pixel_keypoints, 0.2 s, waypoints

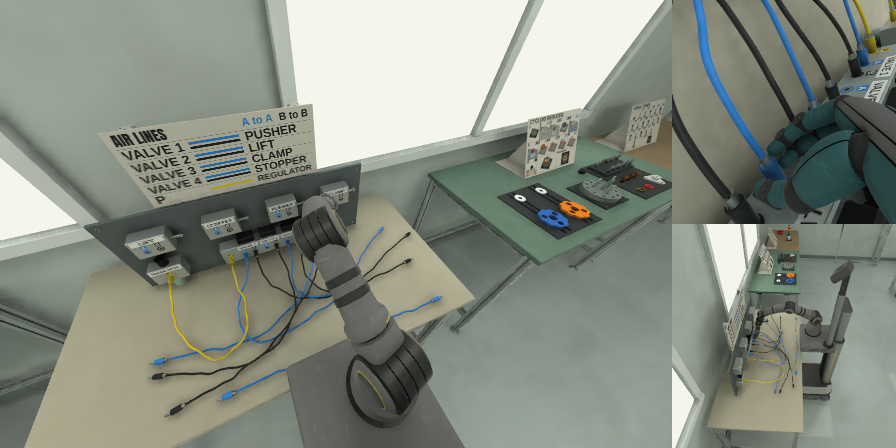R -110 56 889, 6 31 95, -89 44 -9, 21, tips 13 22 105, 20 56 106, 5 56 105. Base. Camera 759, 0 -69 -72

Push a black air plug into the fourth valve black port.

R465506500475517499468522501t500506500i500494500m500495500 B500500500
